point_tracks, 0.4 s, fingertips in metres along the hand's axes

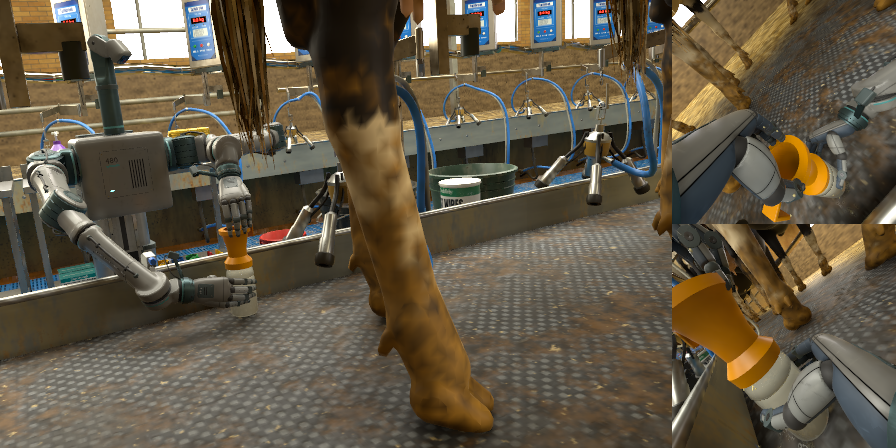R -248 154 1522, 49 3 87, 87 2 -49, 63, tips 15 6 123, 21 84 123, 4 84 123, -13 85 120, -28 78 107. L -267 13 1496, 9 97 22, -27 -19 94, 53, tips 16 -13 122, 21 -80 123, 4 -82 123, -13 -77 119, -28 -87 105. Camera 664, -9 -97 -21
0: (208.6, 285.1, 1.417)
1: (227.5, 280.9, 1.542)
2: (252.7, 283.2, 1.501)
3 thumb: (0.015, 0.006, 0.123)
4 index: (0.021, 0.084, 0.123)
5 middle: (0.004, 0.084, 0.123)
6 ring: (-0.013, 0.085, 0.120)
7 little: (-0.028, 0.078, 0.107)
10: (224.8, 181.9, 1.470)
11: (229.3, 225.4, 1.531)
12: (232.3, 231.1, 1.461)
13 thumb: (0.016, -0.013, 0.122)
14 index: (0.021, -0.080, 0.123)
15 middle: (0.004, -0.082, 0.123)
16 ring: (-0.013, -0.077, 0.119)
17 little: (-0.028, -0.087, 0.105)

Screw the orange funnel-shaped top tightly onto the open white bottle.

0: (208.8, 285.4, 1.417)
1: (229.7, 281.4, 1.539)
2: (250.4, 283.2, 1.505)
3 thumb: (0.014, 0.038, 0.116)
4 index: (0.020, 0.064, 0.121)
5 middle: (0.004, 0.072, 0.122)
6 ring: (-0.013, 0.080, 0.120)
10: (225.7, 182.1, 1.473)
11: (238.7, 225.7, 1.523)
12: (224.7, 231.1, 1.473)
13 thumb: (0.015, -0.042, 0.114)
14 index: (0.020, -0.062, 0.121)
15 middle: (0.005, -0.070, 0.121)
16 ring: (-0.012, -0.071, 0.119)
17 little: (-0.028, -0.090, 0.104)
